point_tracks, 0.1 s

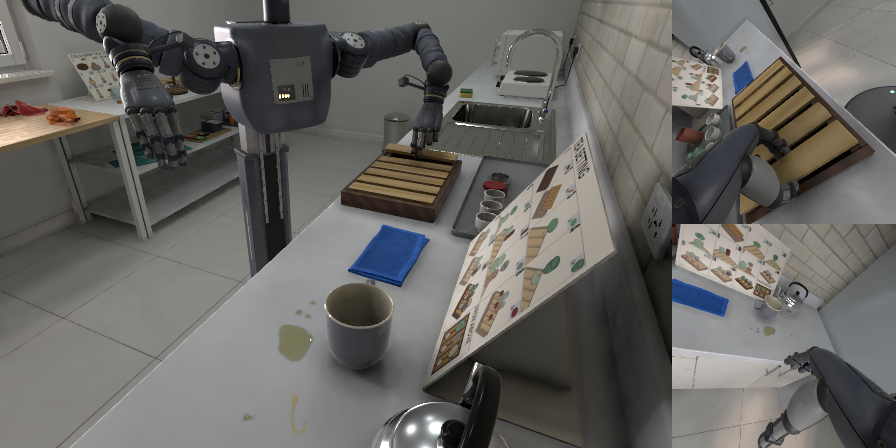R -298 -130 734, 0 88 48, 58 39 -71, 96, tips 15 -12 123, 21 106 124, 4 106 125, -13 107 122, -28 104 102. L 254 -224 1236, 6 80 60, 41 -57 72, 37, tips 15 -21 124, 24 -73 125, 6 -73 125, -10 -43 56, -22 -42 51. Base. Camera 1364, 0 -88 -48
0: (154.0, 80.1, 0.676)
1: (159.2, 141.9, 0.775)
2: (177.9, 159.4, 0.692)
3: (0.015, -0.012, 0.123)
4: (0.021, 0.106, 0.124)
5: (0.004, 0.106, 0.125)
6: (-0.013, 0.107, 0.122)
7: (-0.028, 0.104, 0.102)
10: (422.2, 110.2, 1.164)
11: (421.8, 144.5, 1.256)
12: (416.9, 152.8, 1.216)
13: (0.015, -0.021, 0.124)
14: (0.024, -0.073, 0.125)
15: (0.006, -0.073, 0.125)
16: (-0.010, -0.043, 0.056)
17: (-0.022, -0.042, 0.051)
base: (0.000, 0.000, 0.000)

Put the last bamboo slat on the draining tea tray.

0: (153.8, 80.0, 0.676)
1: (159.0, 141.9, 0.775)
2: (177.7, 159.3, 0.692)
10: (422.7, 109.9, 1.164)
11: (421.4, 145.4, 1.251)
12: (417.8, 151.4, 1.221)
13: (0.016, -0.042, 0.119)
14: (0.023, -0.063, 0.123)
15: (0.006, -0.063, 0.123)
16: (-0.010, -0.042, 0.056)
17: (-0.021, -0.041, 0.051)
base: (0.000, 0.000, -0.001)
